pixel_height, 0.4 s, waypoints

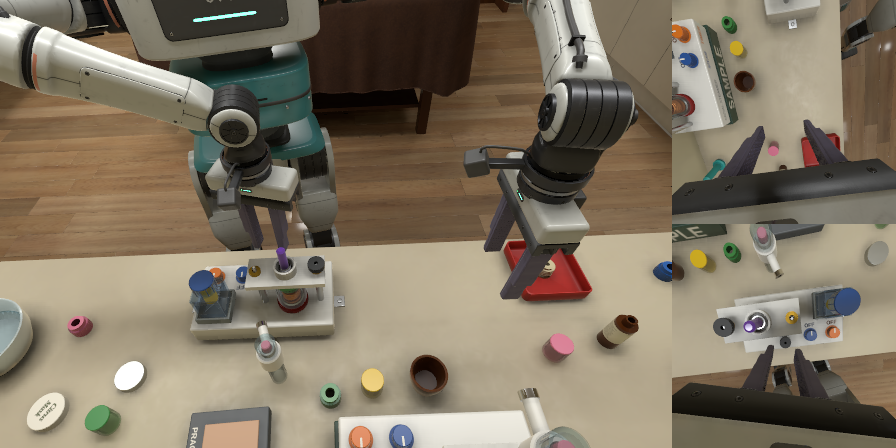R -138 519 410, 0 100 0, -97 0 25, 38. L 228 466 309, 0 100 0, -2 0 100, 72. Base. Camera 663, -3 76 65, 100 4 0

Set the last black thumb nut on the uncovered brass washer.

R273258084500489500500 L501266197 B500500500
